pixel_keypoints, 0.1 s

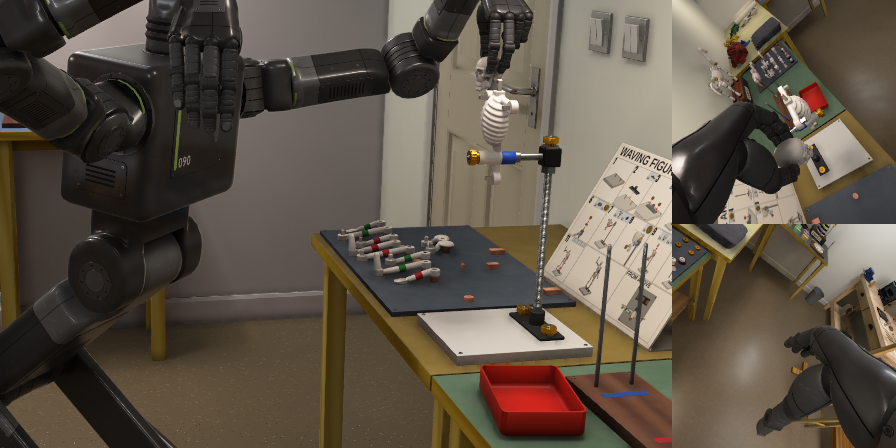R -128 -125 1214, -3 97 26, 9 26 -96, 96, tips 15 -12 123, 21 106 124, 4 106 125, -13 107 122, -28 104 102. L 255 -263 1783, -6 97 25, -20 -25 95, 29, tips 15 -25 124, 24 -69 125, 6 -69 125, -10 -43 56, -22 -41 51. Base. Camera 617, 3 -97 -25

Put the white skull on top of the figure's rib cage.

R385169500385320500384345500 L664128468654230464661233472t501480494i498511497m500510496r500500500l501501501 B500500500
